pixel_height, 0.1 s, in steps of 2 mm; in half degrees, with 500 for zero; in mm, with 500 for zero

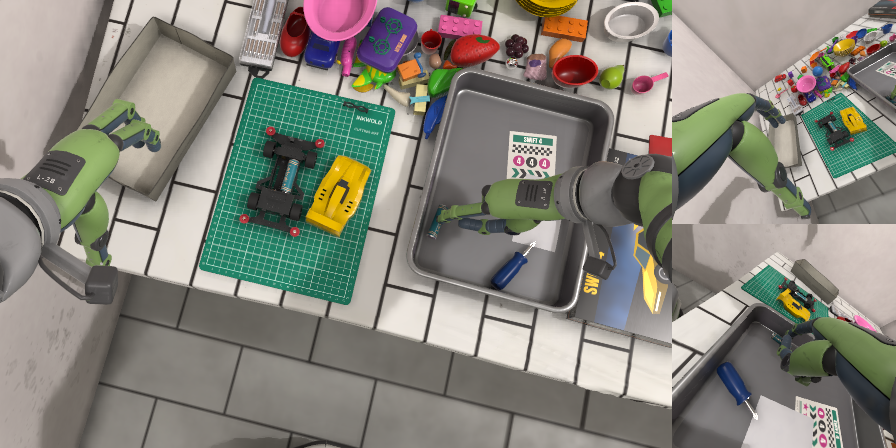R 224 902 197, 0 100 0, -96 0 26, 0, tips 35 91 109, 29 118 143, 5 30 67. L -210 633 155, 0 100 0, -24 0 -97, 118, tips 15 27 141, 23 -110 144, 6 -110 144. Camera 1480, 0 98 21, 100 0 0

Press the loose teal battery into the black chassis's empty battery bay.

R503223291500500500500t500500500i500500500m500500500 L123205424500500500500
